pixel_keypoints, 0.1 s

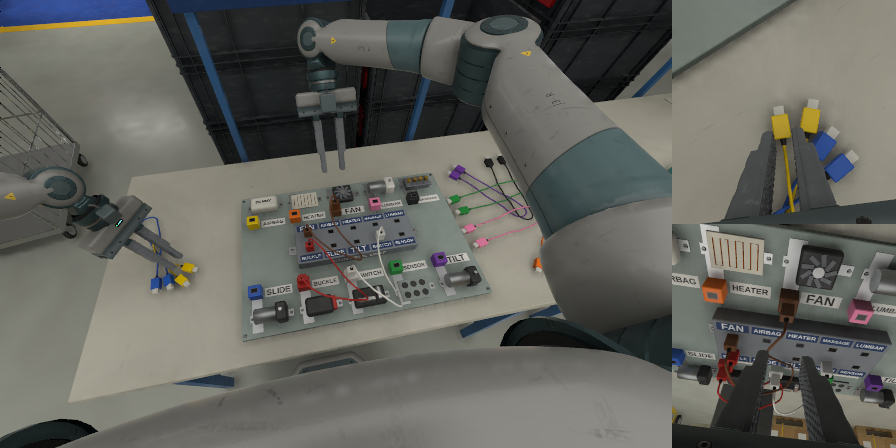R -7 -143 665, 11 91 41, 98 -16 10, 33. L -398 87 661, 37 59 72, -26 81 -53, 18. Base. Head -11 57. Camera 644, 0 -54 -84

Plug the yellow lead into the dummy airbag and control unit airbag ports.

R490333500486414500507409500 L299512496332562511340542511 B500500500
